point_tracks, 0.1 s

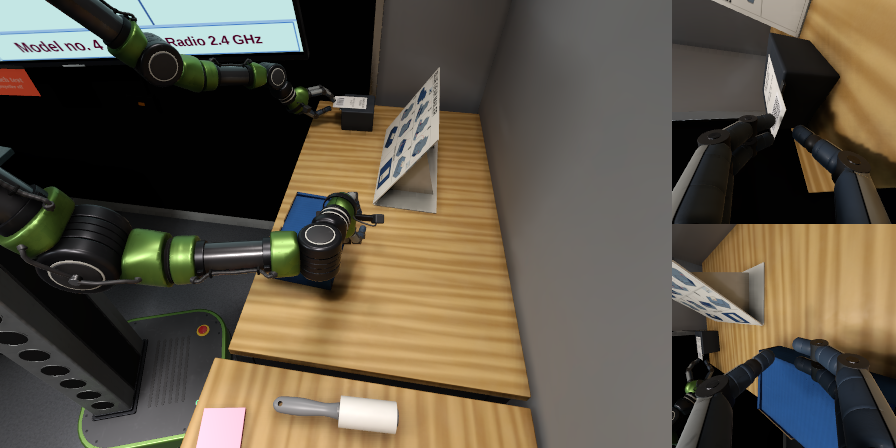R 47 -8 842, 32 7 94, -3 100 -7, 20, tips 0 -19 146, 12 18 147, -12 18 146. L -25 -416 1304, 87 -7 49, -28 74 61, 19, tips 0 18 146, 12 -18 147, -12 -18 146. Base. Camera 750, 0 -68 -73
0: (339.4, 214.2, 0.729)
1: (356.4, 210.5, 0.843)
2: (356.0, 228.4, 0.840)
3: (0.000, -0.019, 0.146)
4: (0.012, 0.018, 0.147)
5: (-0.012, 0.018, 0.146)
10: (295.8, 99.5, 1.245)
11: (326.1, 107.7, 1.316)
12: (329.2, 97.2, 1.292)
13: (0.000, 0.018, 0.146)
14: (0.012, -0.018, 0.147)
15: (-0.012, -0.018, 0.146)
base: (0.000, 0.000, 0.000)

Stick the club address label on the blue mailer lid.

0: (339.4, 214.3, 0.729)
1: (356.4, 210.5, 0.843)
2: (355.9, 228.4, 0.840)
5: (-0.012, 0.018, 0.147)
10: (301.3, 98.5, 1.247)
11: (331.8, 105.6, 1.314)
12: (334.2, 97.8, 1.297)
13: (0.000, 0.012, 0.146)
14: (0.012, -0.013, 0.147)
15: (-0.012, -0.013, 0.146)
